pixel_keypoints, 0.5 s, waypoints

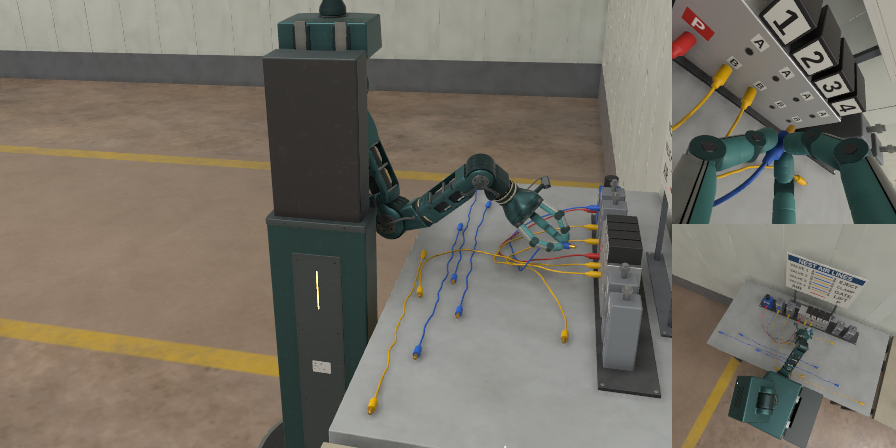R 511 38 1698, 70 66 -27, -33 -4 -94, 10, tips 0 -16 152, 7 4 149, -13 8 151. Base. Camera 874, -4 -91 -40

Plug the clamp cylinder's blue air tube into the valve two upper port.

R694492490737534503740534508t500505498i499500499m505495497
